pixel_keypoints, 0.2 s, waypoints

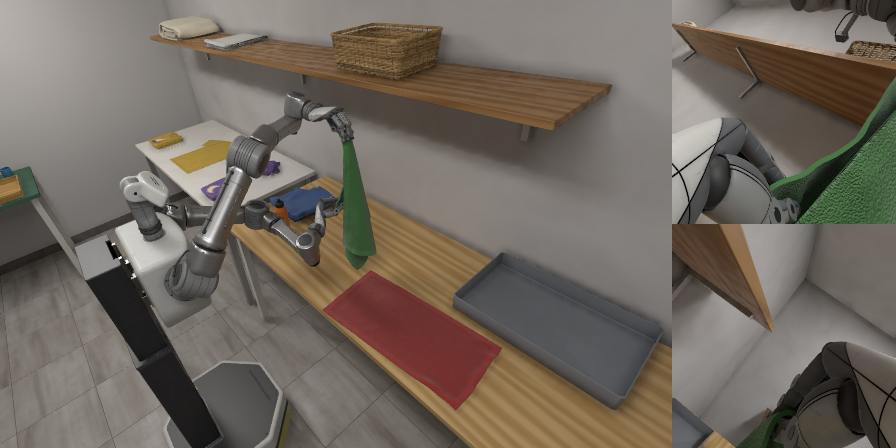R 40 -292 1243, 56 83 8, 53 -27 -81, 0, tips 18 48 133, 21 62 136, 5 57 135, -11 52 132. L 31 -86 1422, 89 -36 28, 45 76 -47, 0, tips 18 -45 132, 19 -59 135, 6 -58 135, -11 -53 132. Base. Camera 1131, -9 -81 -58

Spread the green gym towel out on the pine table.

R490329499510375505514370507t503527487i500477490m501493496r500501500 L471469509500461512499454511t502475488i502519492m500509495r500500500 B500500500
